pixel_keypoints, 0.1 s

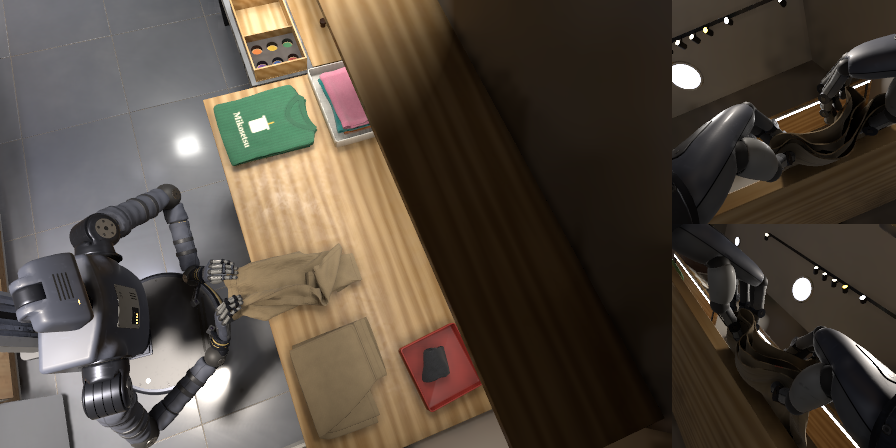R -320 265 1345, 77 -63 13, -41 -63 -66, 21, tips 16 32 122, 21 67 124, 4 70 125, -12 69 122, -28 71 109. L -353 183 1378, 100 0 -6, 6 27 96, 0, tips 16 -41 123, 20 -57 126, 3 -54 125, -13 -49 122, -27 -51 109. Base. Camera 2136, 7 -31 -95

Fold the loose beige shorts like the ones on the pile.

R377650501410621504401610499t499495502i500501501m500498501r500499500l500499500 L365576500t505463478i500525488m502510495r500500500l500499500 B500500500
